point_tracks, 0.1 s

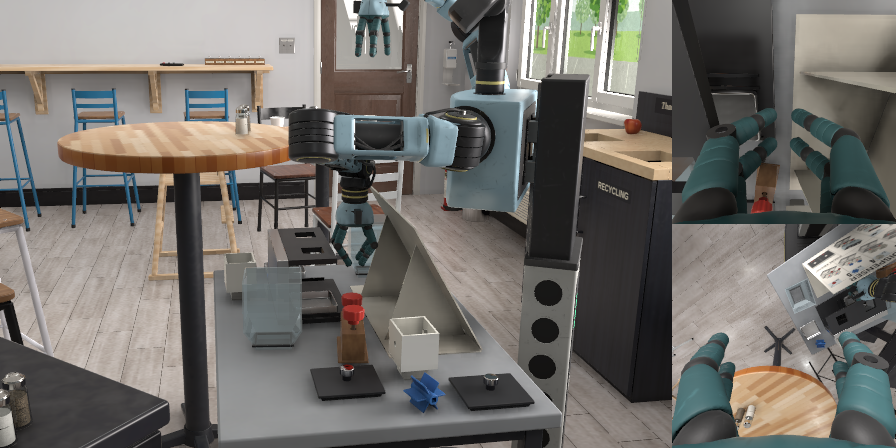R 95 -441 1898, -1 97 26, -35 24 -91, 112, tips 19 -66 131, 19 66 131, -19 66 131, -19 -66 131. L 41 77 1705, -1 97 25, 99 -3 16, 14, tips 19 15 131, 19 -15 131, -19 -15 131, -19 15 131. Base. Camera 633, 1 -97 -26
0: (373.2, 0.7, 1.867)
1: (379.8, 49.2, 1.958)
2: (364.2, 50.6, 1.838)
3: (0.019, -0.066, 0.131)
4: (0.019, 0.066, 0.131)
5: (-0.019, 0.066, 0.131)
6: (-0.019, -0.066, 0.131)
10: (353.7, 205.8, 1.675)
11: (360.1, 256.5, 1.708)
12: (345.5, 257.1, 1.703)
13: (0.019, 0.015, 0.131)
14: (0.019, -0.015, 0.131)
15: (-0.019, -0.015, 0.131)
16: (-0.019, 0.015, 0.131)
base: (0.000, 0.000, 0.000)

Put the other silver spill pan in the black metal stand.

0: (373.1, 0.8, 1.868)
1: (379.7, 49.2, 1.958)
2: (364.2, 50.7, 1.839)
10: (342.9, 180.1, 1.708)
11: (351.2, 230.2, 1.741)
12: (336.9, 231.1, 1.736)
15: (-0.019, -0.016, 0.131)
